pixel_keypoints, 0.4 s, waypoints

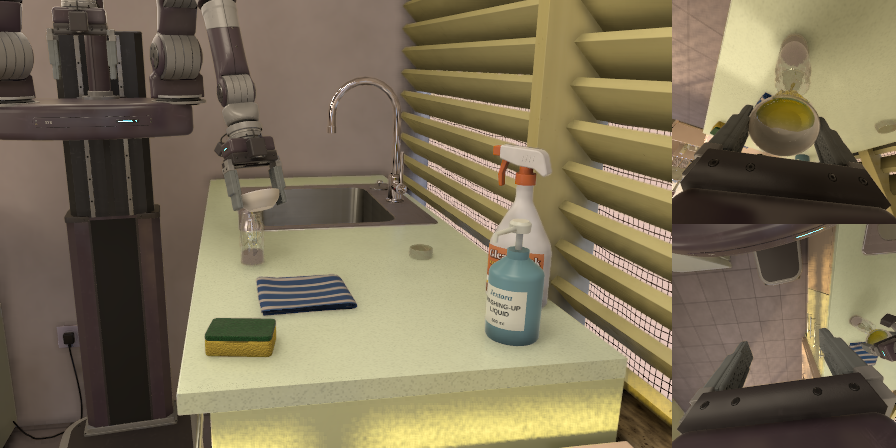R -499 -301 1235, -1 97 26, 96 -6 26, 94. L -149 -46 1209, 22 97 -9, 83 -13 54, 83. Camera 1315, 0 -97 -26

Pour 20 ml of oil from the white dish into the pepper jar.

R245180500 L411377502445459498401468501
